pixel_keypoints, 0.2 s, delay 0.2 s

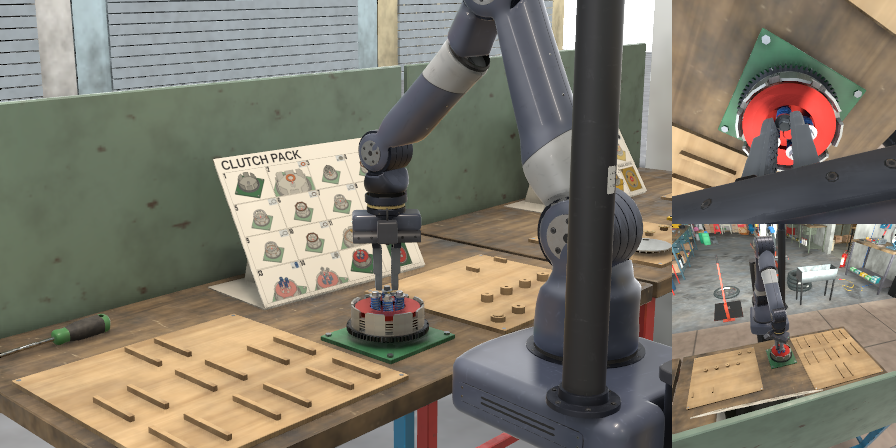R 85 97 1603, 2 97 23, 100 -2 0, 16. Base. Camera 1422, -2 -97 -23

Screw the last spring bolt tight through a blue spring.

R549481500544585500556586499 B500500500
